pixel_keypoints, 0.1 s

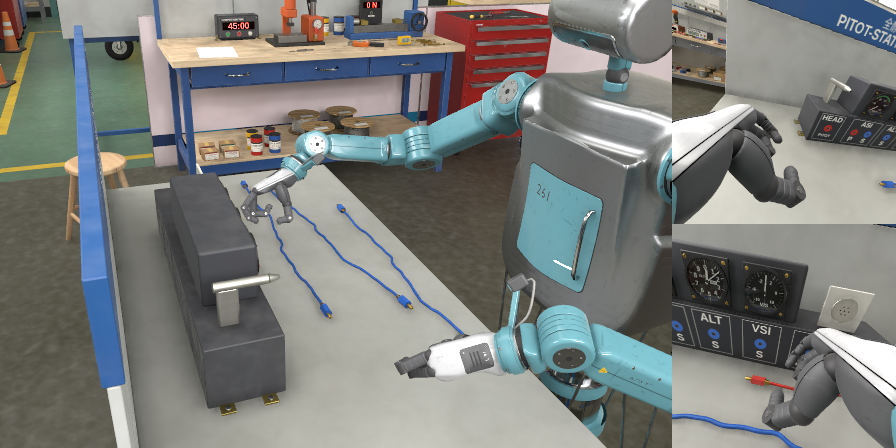R -155 4 1419, 0 99 -12, -98 -3 -21, 24, tips 16 19 106, 17 74 108, 6 44 74. L 121 200 946, -47 19 86, 83 -24 51, 25, tips 16 -19 106, 17 -74 107, 6 -44 74. Base. Camera 710, 2 -90 -44

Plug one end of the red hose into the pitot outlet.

R424438493434517502412516498t500500500i500500499m500500500 L623705482583699484562712487t500499500i500500501m500500501 B500500500
